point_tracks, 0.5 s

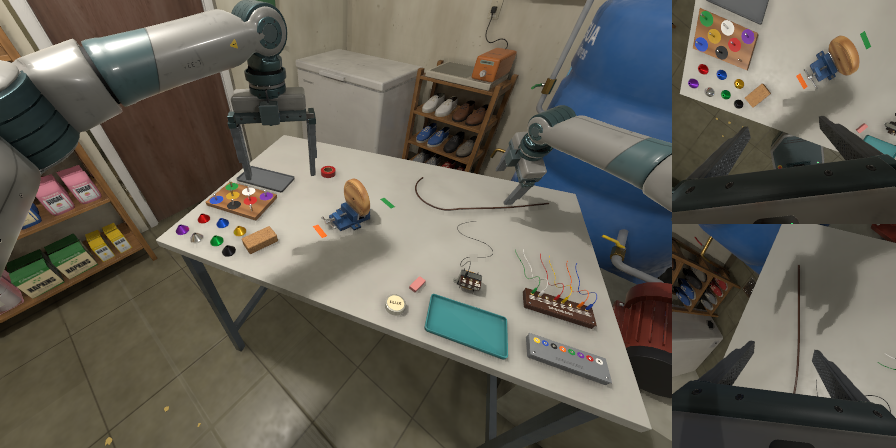R 521 -122 865, 15 38 91, -1 92 -38, 107. L -121 -117 618, 0 73 68, 99 -8 9, 128. Camera 611, 0 -73 -69
0: (522.0, 160.6, 0.756)
1: (499.8, 165.7, 0.890)
2: (508.7, 201.8, 0.841)
10: (271.3, 115.7, 0.536)
11: (313.4, 167.6, 0.625)
12: (245.4, 172.1, 0.611)

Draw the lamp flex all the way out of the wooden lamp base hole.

0: (529.5, 148.1, 0.721)
1: (504.4, 152.7, 0.859)
2: (515.6, 195.6, 0.802)
10: (271.3, 115.8, 0.536)
11: (313.4, 167.5, 0.625)
12: (245.5, 172.1, 0.611)
